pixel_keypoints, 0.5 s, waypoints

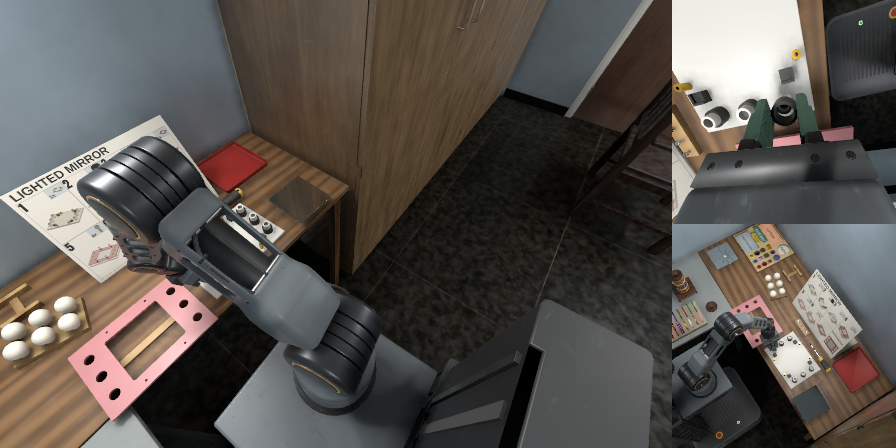R -342 126 796, 25 34 91, 77 50 -40, 30. Base. Head -55 53. Camera 1565, 0 -61 -80

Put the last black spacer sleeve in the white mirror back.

R337554505366562502375576506 B500500500 E500500
